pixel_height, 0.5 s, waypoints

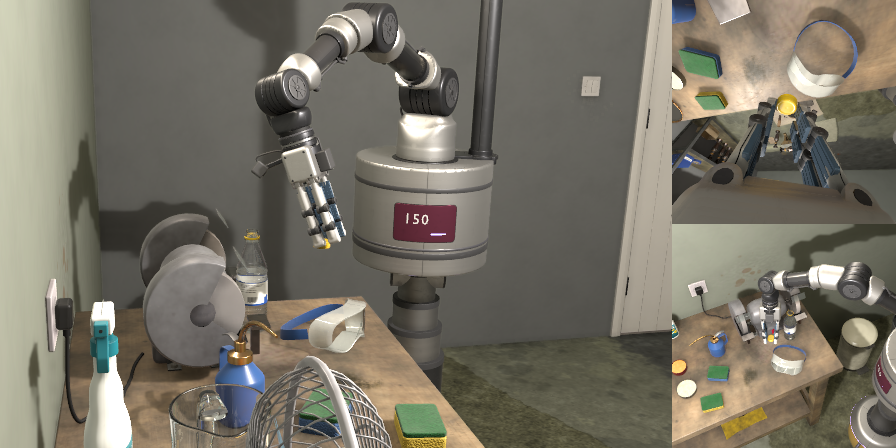R -3 384 1435, 33 94 -8, 24 0 97, 29. Camera 622, 1 25 97, 100 -3 0

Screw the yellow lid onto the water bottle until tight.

R277206260500441500496
